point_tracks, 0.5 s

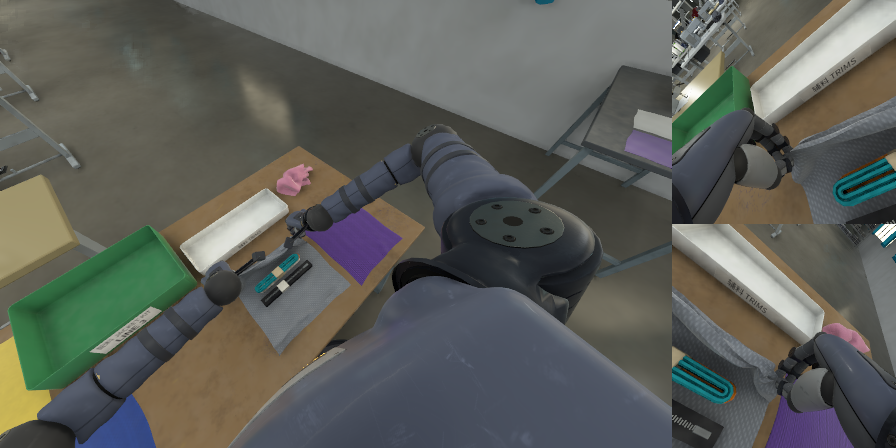R -130 42 787, -1 55 83, -74 -56 37, 0, tips 15 48 121, 21 58 125, 4 55 123, -12 53 121, -27 55 109. L -314 177 690, -1 55 83, 74 56 -36, 0, tips 16 -45 122, 21 -59 125, 4 -55 124, -13 -52 122, -27 -55 109. Base. Head -40 56. Camera 750, 0 -56 -83
0: (293.0, 215.0, 0.687)
1: (300.0, 236.6, 0.783)
2: (296.1, 233.3, 0.790)
3: (0.015, 0.048, 0.121)
4: (0.021, 0.058, 0.125)
5: (0.004, 0.055, 0.123)
6: (-0.012, 0.053, 0.121)
7: (-0.027, 0.055, 0.109)
10: (216.5, 265.1, 0.590)
11: (235.1, 282.7, 0.686)
12: (231.3, 278.4, 0.693)
13: (0.016, -0.045, 0.122)
14: (0.021, -0.059, 0.125)
15: (0.004, -0.055, 0.124)
16: (-0.013, -0.052, 0.122)
17: (-0.027, -0.055, 0.109)
base: (0.000, 0.000, 0.000)
head: (-0.695, 0.976)

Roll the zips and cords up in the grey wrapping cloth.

0: (285.3, 211.1, 0.721)
1: (292.9, 232.2, 0.817)
2: (289.2, 229.1, 0.825)
3: (0.017, 0.056, 0.117)
4: (0.021, 0.049, 0.121)
5: (0.004, 0.054, 0.123)
6: (-0.012, 0.054, 0.121)
7: (-0.027, 0.056, 0.109)
10: (213.8, 261.6, 0.625)
11: (231.8, 278.7, 0.721)
12: (228.2, 274.7, 0.728)
13: (0.017, -0.057, 0.117)
14: (0.020, -0.048, 0.121)
15: (0.005, -0.053, 0.122)
